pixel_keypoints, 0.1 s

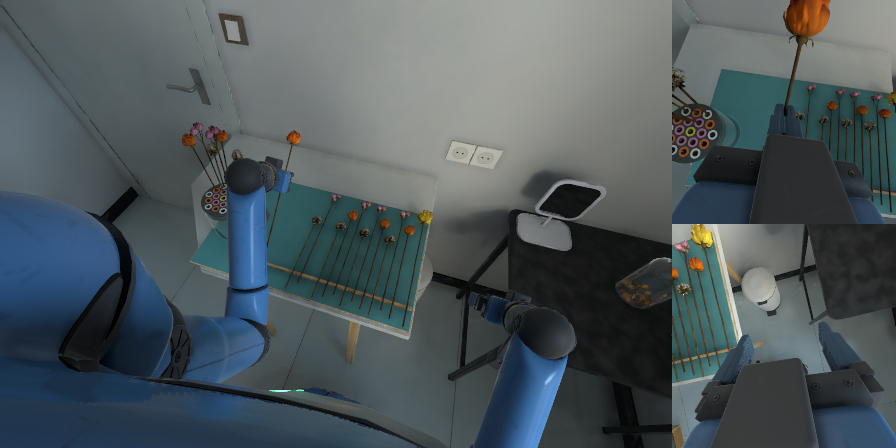R 364 188 672, 20 10 97, 93 30 -22, 94. L -139 -126 793, 16 -16 97, 95 30 -11, 4. Base. Head 22 54. Camera 834, 0 -59 -81

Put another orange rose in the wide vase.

R679638500 L414420467438411466432409465 B500500500
